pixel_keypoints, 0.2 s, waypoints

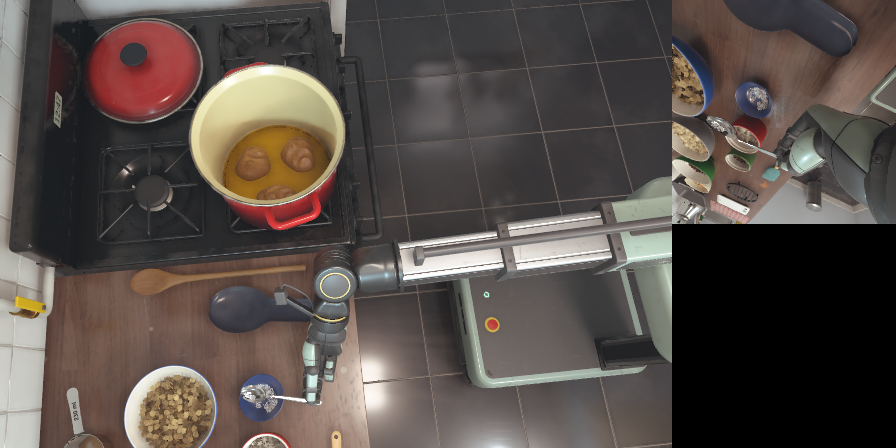R -44 297 900, -13 97 -20, -1 20 98, 0, tips 14 40 124, 23 51 126, 5 52 125, -11 43 56. Camera 1059, 1 -29 -96

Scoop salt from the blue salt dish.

R497637438472744435472742437t503517493i498490496m500492495r500500500
